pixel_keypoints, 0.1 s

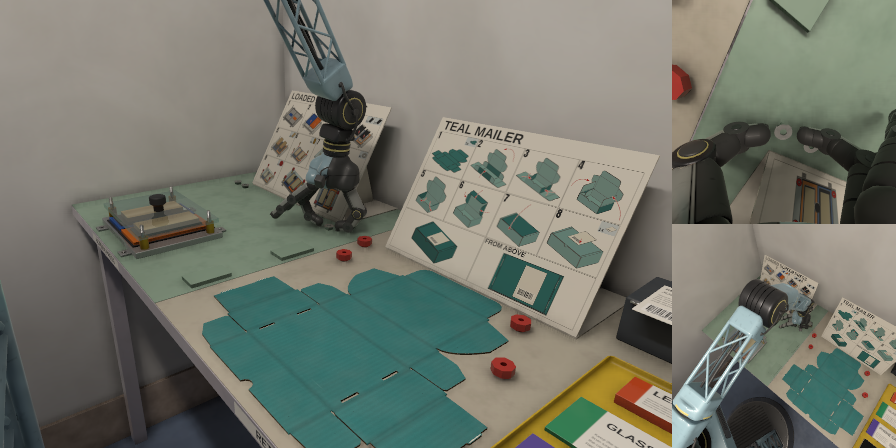R -17 6 1158, -10 91 40, -92 -23 31, 30, tips 0 -28 158, 30 125 157, 0 25 160, -30 125 156. Base. Camera 435, 1 -93 -37

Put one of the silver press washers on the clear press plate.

R497430500500505501483498499t500502500i500501500m500498500r500500500 B500500500
